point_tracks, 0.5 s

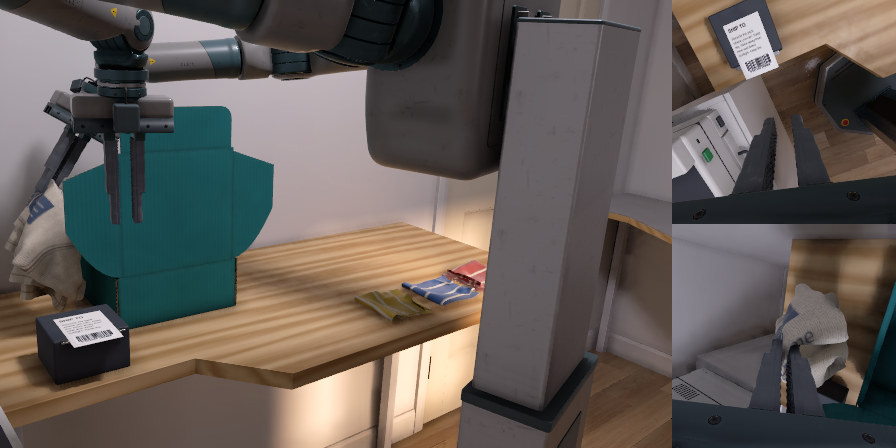R -525 -66 1174, -47 88 -8, 64 40 66, 6. L -298 -14 921, -6 96 28, 91 -7 42, 18. Base. Camera 547, 6 -96 -27
0: (78.6, 129.0, 1.184)
1: (38.8, 183.3, 1.165)
2: (52.4, 189.7, 1.183)
10: (122.4, 128.5, 0.888)
11: (139.1, 212.0, 0.929)
12: (111.1, 213.6, 0.913)
base: (0.000, 0.000, 0.000)

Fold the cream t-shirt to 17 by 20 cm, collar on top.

0: (96.0, 135.2, 1.206)
1: (57.3, 188.7, 1.187)
2: (69.2, 194.4, 1.203)
10: (122.8, 128.3, 0.888)
11: (139.4, 211.8, 0.929)
12: (111.5, 213.4, 0.914)
